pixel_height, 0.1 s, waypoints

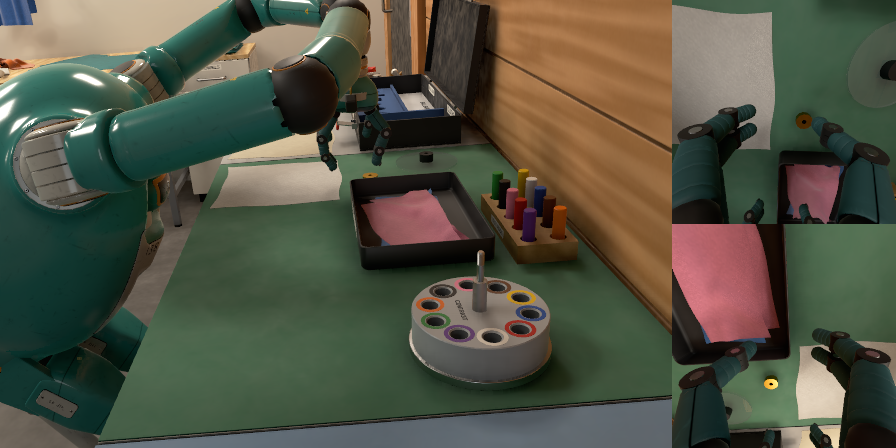R 9 335 1045, -1 100 1, -100 -1 -2, 61, tips 0 -40 146, 12 39 147, -12 39 147. L -1 333 1223, 0 100 0, 100 0 3, 61, tips 0 40 146, 12 -39 147, -12 -39 146. Base. Camera 433, -3 40 92, 100 7 0

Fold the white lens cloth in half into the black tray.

R326156097500499500501t500500500i500500500m500500500 L325130098500498499501t500500500i500500500m500500500 B500500500
